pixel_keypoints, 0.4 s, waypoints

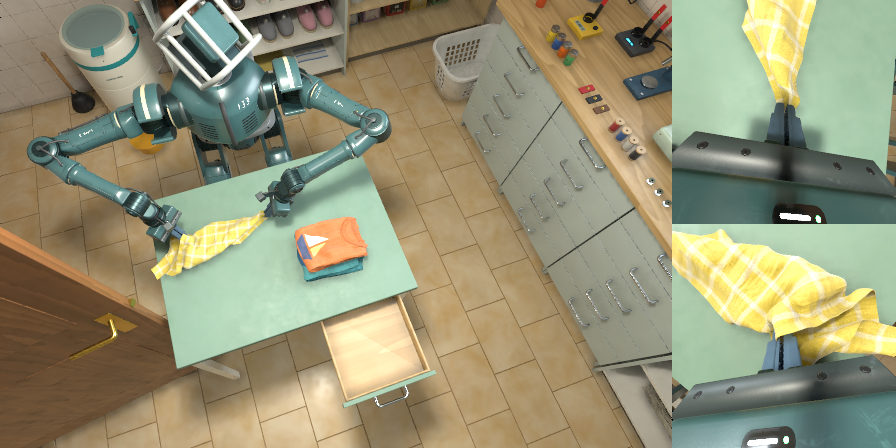R -509 45 1450, 41 50 77, -39 85 -35, 3. L -233 -39 1486, -49 45 75, -21 -89 40, 2. Base. Camera 2184, 0 -40 -92

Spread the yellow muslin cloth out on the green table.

R324487512349511510348516512 L444452510430471511431484508 B500500500
